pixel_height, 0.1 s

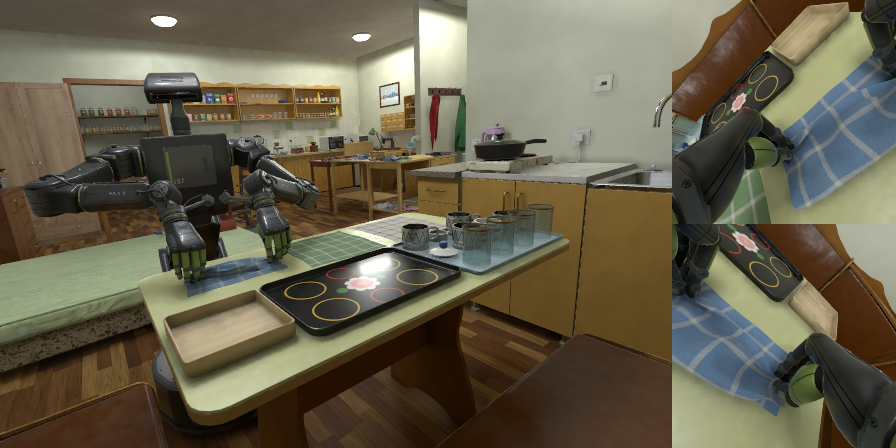R -366 304 824, 0 100 -2, 66 -1 -75, 0, tips 15 32 124, 21 47 124, 5 47 126, -13 47 121, -27 49 109. L -201 305 928, 0 100 0, -47 0 88, 0, tips 15 -44 125, 23 -53 127, 3 -48 126, -12 -46 122, -28 -49 110. Base. Camera 328, -2 23 97, 100 7 0

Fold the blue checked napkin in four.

R197274024500500500499t500507499i500504500m499506499r500508500l499506500 L271256023t506455473i495530485m502513492l500500500 B500500500
